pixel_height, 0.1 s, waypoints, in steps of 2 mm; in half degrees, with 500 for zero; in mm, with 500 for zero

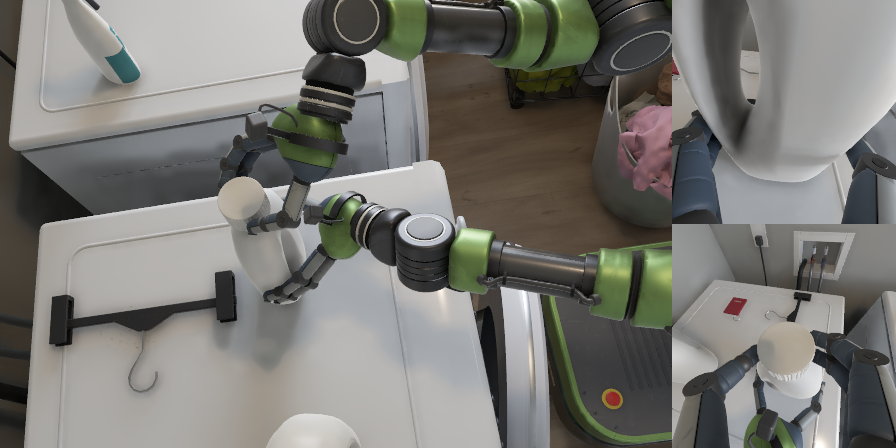R -182 663 305, -72 60 -35, -44 0 90, 48, tips 0 -31 144, 12 34 146, -12 35 147. L -183 830 308, -90 42 -10, -11 0 99, 121, tips 0 70 146, 12 -70 147, -12 -68 147. Camera 1885, -11 92 38, 99 11 0

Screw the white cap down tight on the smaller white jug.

R246206610499587500486t500526491i500478494m500477495 L274250527501500500485t500471505i500519505m500531504
